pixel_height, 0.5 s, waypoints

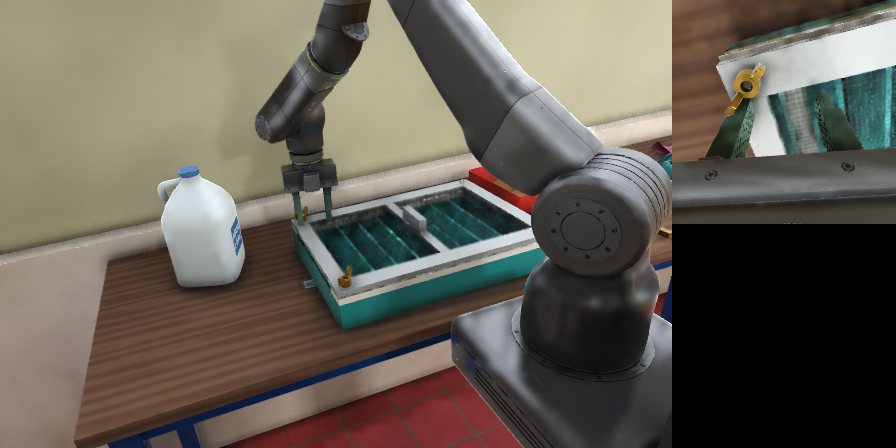R -88 441 916, 0 100 0, 98 0 18, 51. Base. Camera 533, -4 45 89, 100 9 0

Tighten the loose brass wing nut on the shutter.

R306210091500509500501 B500501501
